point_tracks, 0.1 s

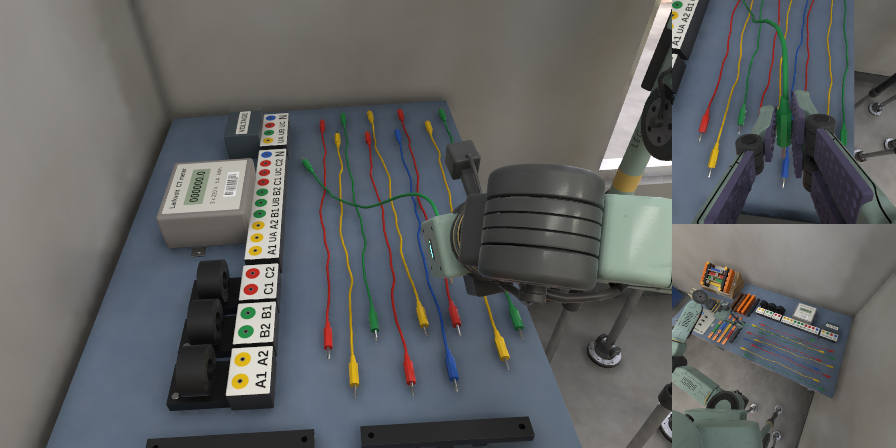R 122 23 556, -2 8 100, 98 -20 3, 12. Base. Camera 617, -6 -73 -68
0: (478.0, 238.5, 0.437)
1: (431.5, 247.2, 0.556)
2: (459.4, 241.4, 0.557)
base: (0.000, 0.000, 0.000)

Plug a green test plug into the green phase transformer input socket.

0: (504.6, 252.7, 0.439)
1: (443.6, 239.1, 0.556)
2: (460.1, 233.1, 0.559)
